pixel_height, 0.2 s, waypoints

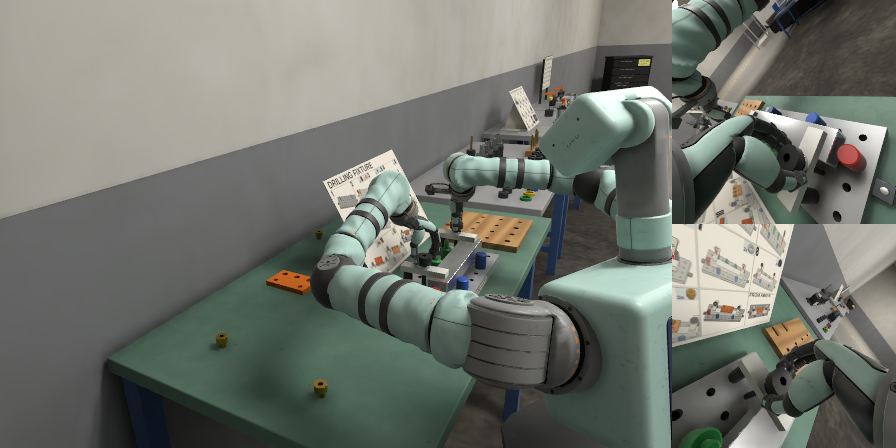R 306 470 1236, 0 100 0, 28 0 96, 36, tips 14 16 105, 21 65 105, 4 65 105. L 185 469 1032, -1 100 -1, -83 -1 -56, 36, tips 14 -15 105, 20 -64 105, 5 -64 105. Base. Camera 589, -1 34 94, 100 4 0

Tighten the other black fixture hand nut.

R456224120499441501507t500495500i500503500m500503500 L423256121501442500506t499503500i500497500m500497500 B500500500
